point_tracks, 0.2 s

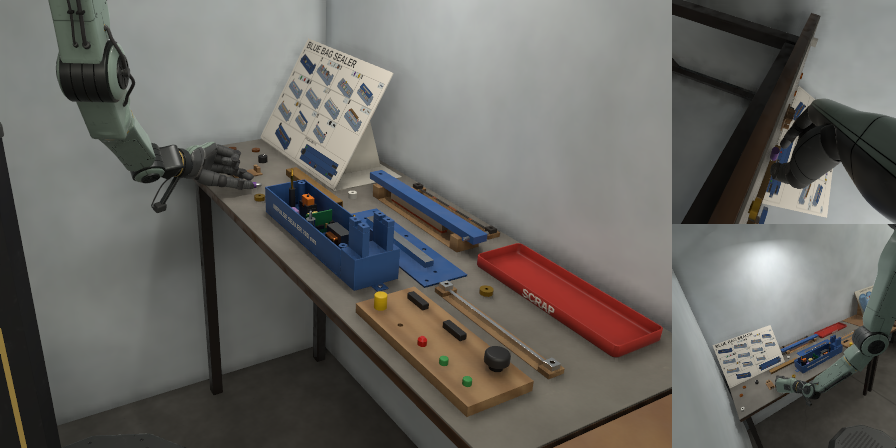R -211 -103 1703, 92 29 28, -12 -46 88, 16, tips 19 31 149, 20 81 150, 8 52 89, -13 48 80. Base. Camera 671, 2 -90 -43
0: (195.3, 163.0, 1.669)
1: (245.1, 182.0, 1.687)
2: (244.9, 175.7, 1.718)
3: (0.019, 0.031, 0.149)
4: (0.020, 0.081, 0.150)
5: (0.008, 0.052, 0.089)
6: (-0.013, 0.048, 0.080)
base: (0.000, 0.000, 0.000)

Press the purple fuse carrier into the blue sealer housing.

0: (195.2, 164.8, 1.672)
1: (244.9, 183.8, 1.690)
2: (244.7, 177.6, 1.721)
4: (0.020, 0.080, 0.150)
